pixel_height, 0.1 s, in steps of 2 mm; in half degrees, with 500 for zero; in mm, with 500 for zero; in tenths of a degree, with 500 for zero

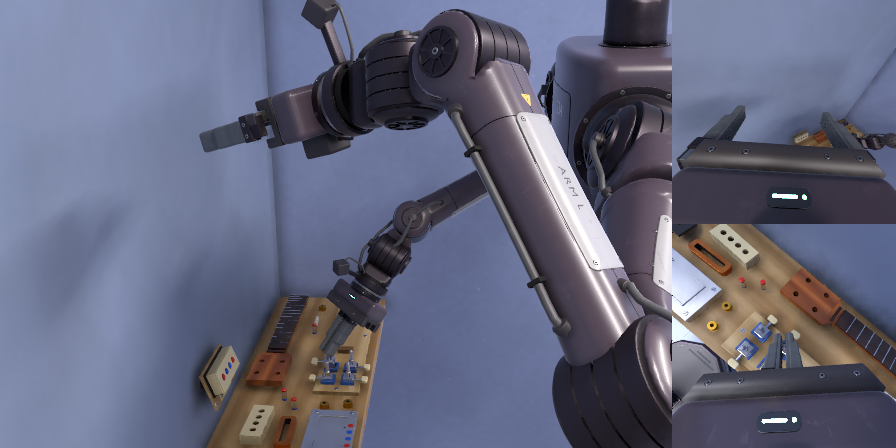R -36 686 1341, -57 79 -23, -57 -19 80, 5. L -91 163 831, -71 29 64, 66 -5 75, 110. Base. Camera 1592, -1 31 95, 100 3 0

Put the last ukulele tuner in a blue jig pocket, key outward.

R328349451496501501495 L254126714500500500500 B500500500
